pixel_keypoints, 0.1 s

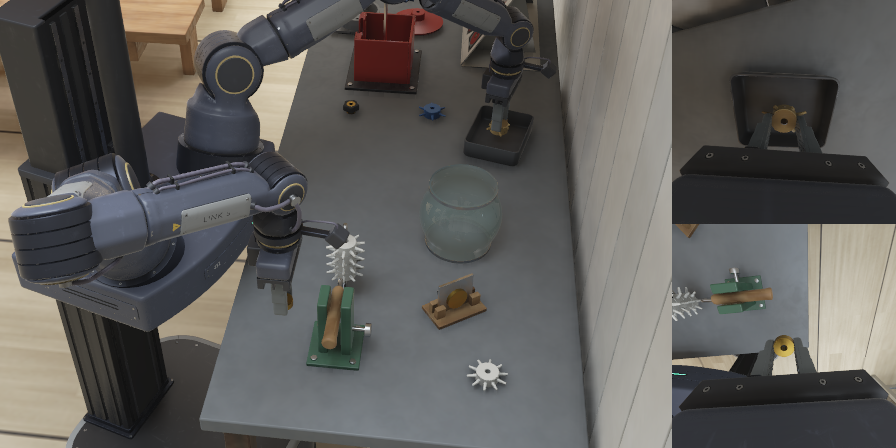R -80 113 1439, 1 75 66, -14 66 -74, 27. L 352 -223 2050, 1 75 66, -41 60 -68, 34. Base. Camera 1250, -1 -75 -66

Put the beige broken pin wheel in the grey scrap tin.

R443522500448597497444621503 L666286507658363509663348504 B500500500
